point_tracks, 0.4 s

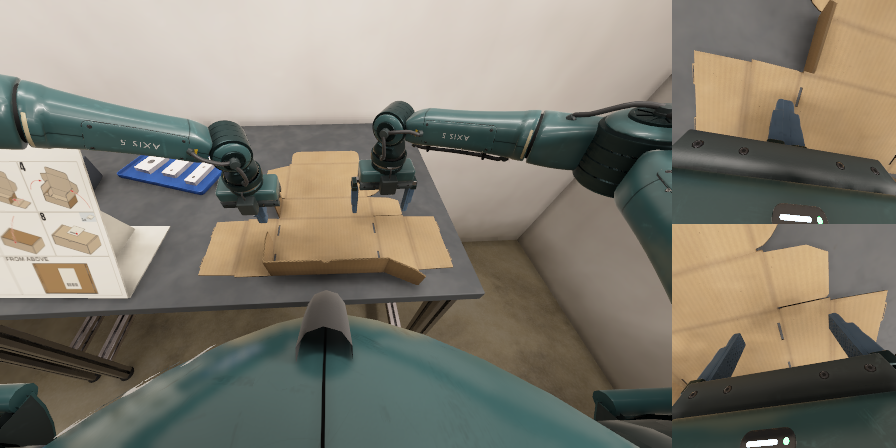R 105 -43 598, 1 65 76, 100 -4 3, 110. L -169 -16 567, 0 50 86, 100 -3 3, 0. Base. Head -2 50. Camera 484, 0 -65 -76
0: (385.8, 164.0, 0.506)
1: (351.7, 206.2, 0.596)
2: (405.0, 203.9, 0.600)
10: (245.5, 182.4, 0.463)
11: (266.0, 215.9, 0.567)
12: (257.2, 216.2, 0.567)
base: (0.000, 0.000, 0.000)
head: (-0.033, 0.866)

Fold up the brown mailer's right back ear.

0: (393.8, 162.5, 0.513)
1: (367.0, 204.1, 0.603)
2: (403.5, 202.6, 0.606)
10: (248.9, 185.7, 0.464)
11: (277.6, 217.6, 0.569)
12: (251.4, 218.5, 0.568)
